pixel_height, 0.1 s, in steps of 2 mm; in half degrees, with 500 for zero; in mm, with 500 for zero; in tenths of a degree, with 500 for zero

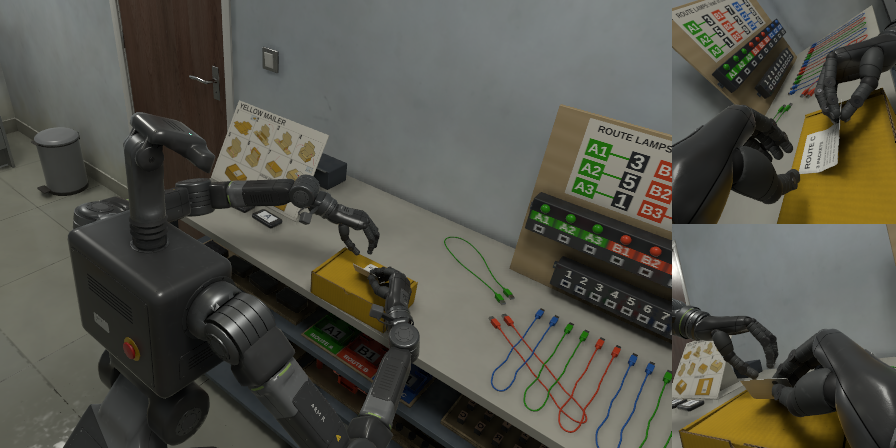R 152 838 1060, -53 30 79, 53 -61 59, 0, tips 15 42 124, 21 53 125, 4 52 125, -13 50 121, -28 50 109. L 127 824 1155, 37 93 -7, -91 37 17, 21, tips 15 -29 124, 21 -65 125, 4 -65 125, -12 -66 122, -28 -67 109. Base. Camera 1805, 4 54 84, 100 -7 0

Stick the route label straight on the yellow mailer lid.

R372275484t501511496i499490496m500498499r501499499l500500500 L369252488500500500501t500500500i500500500m500500500r500499500l500500500 B500500500
